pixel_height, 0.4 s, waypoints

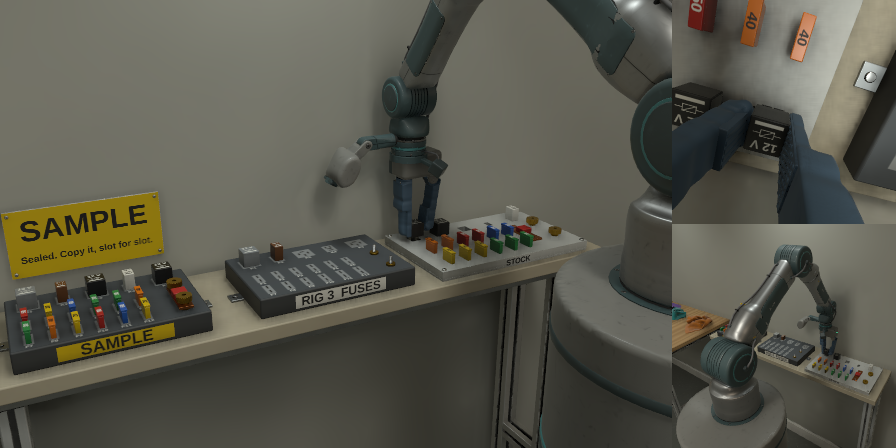R 127 466 1279, 1 100 0, -90 0 -43, 26. Base. Camera 489, -1 34 94, 100 2 0

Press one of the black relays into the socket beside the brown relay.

R383203081500500500474 B500500500
